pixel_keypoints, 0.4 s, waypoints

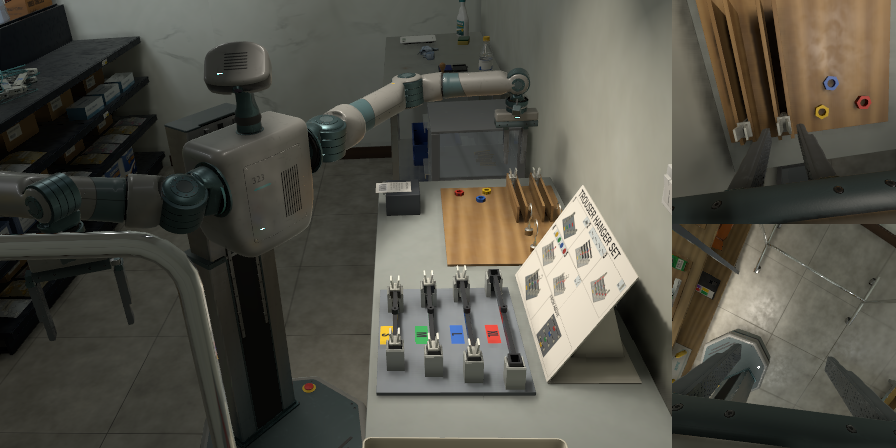R -453 185 1205, 7 88 46, -96 18 -20, 128. L 580 -211 2122, 8 88 47, -99 2 13, 40. Base. Camera 974, -8 -88 -47

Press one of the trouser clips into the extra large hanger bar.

R240565500 L676370511 B500500500
